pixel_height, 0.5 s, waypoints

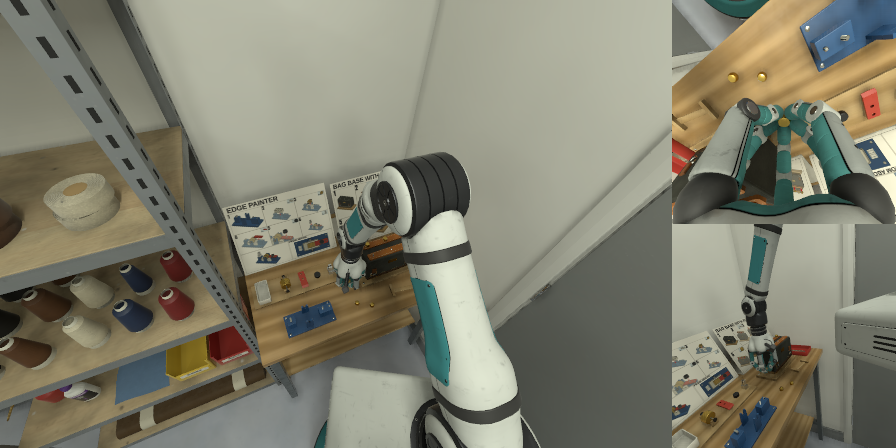R 45 837 480, 0 100 1, -44 -1 90, 14, tips 0 -15 145, 14 -4 146, 9 12 145, -9 12 145, -14 -4 146. Base. Camera 953, 0 75 67, 100 0 0

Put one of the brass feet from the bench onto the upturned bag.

R350268184499397499486t500503498i493502497m497496498r504496497l507502497 B500500500
